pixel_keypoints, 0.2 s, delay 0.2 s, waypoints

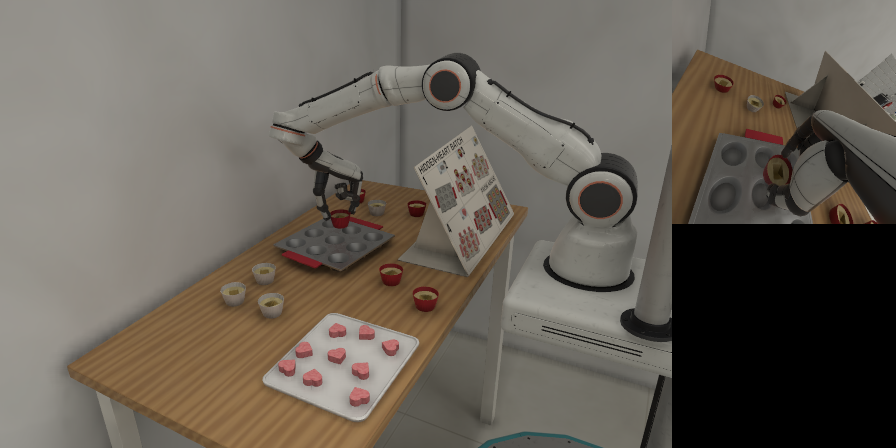R 10 -37 1477, 5 90 43, 90 -22 36, 33, tips 21 28 176, 21 103 178, 9 62 94, -15 59 84, -31 58 76. Base. Camera 1558, -4 -91 -42

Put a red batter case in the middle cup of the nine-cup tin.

R495425487490489489503485484t500506499i501495499m500499501r500500500l501500500 B500500500
